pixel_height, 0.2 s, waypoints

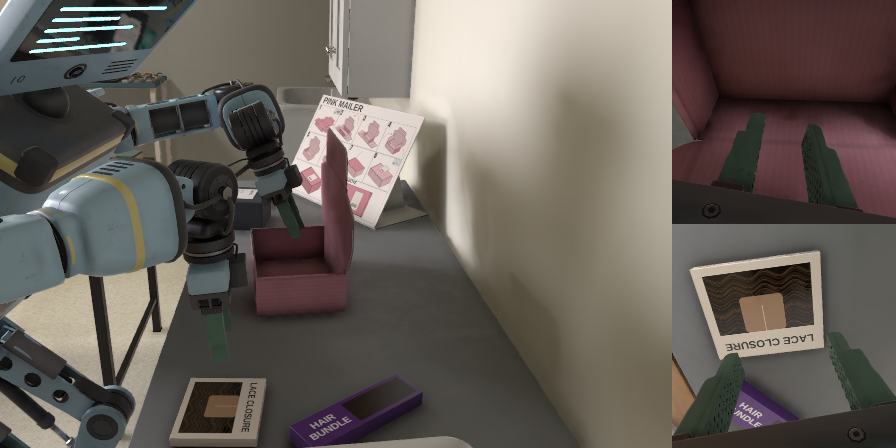R -145 430 706, 8 100 1, -11 0 99, 64. L -68 412 1076, 38 93 -2, 7 -1 100, 30. Base. Camera 538, 1 35 94, 100 -2 0

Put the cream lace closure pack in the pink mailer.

R204353104499495510500 L295226126 B500500500
